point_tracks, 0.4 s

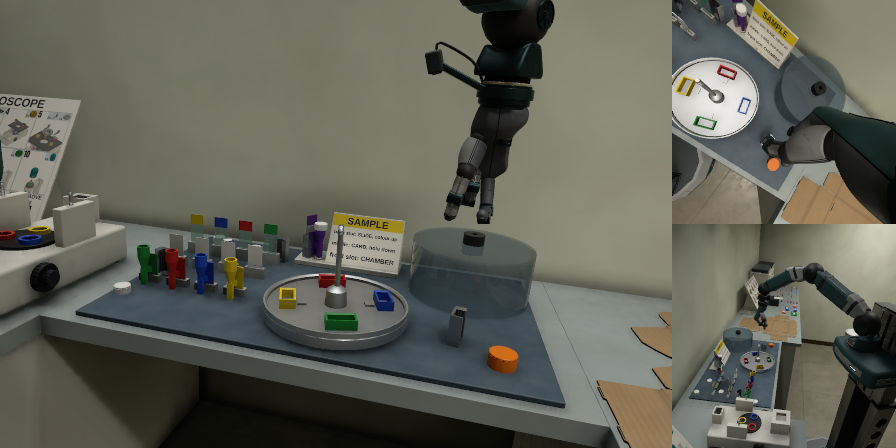R 168 -9 592, -25 90 -35, 22 40 89, 0, tips 42 52 116, 20 42 63, 4 44 116. Base. Camera 313, 7 -96 -26
0: (485.6, 133.7, 0.633)
1: (472.1, 212.6, 0.583)
2: (471.5, 219.3, 0.601)
3: (0.042, 0.052, 0.116)
4: (0.020, 0.042, 0.063)
5: (0.004, 0.044, 0.116)
base: (0.000, 0.000, 0.000)

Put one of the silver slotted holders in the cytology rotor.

0: (484.9, 140.2, 0.636)
1: (471.4, 219.3, 0.585)
2: (470.8, 225.9, 0.603)
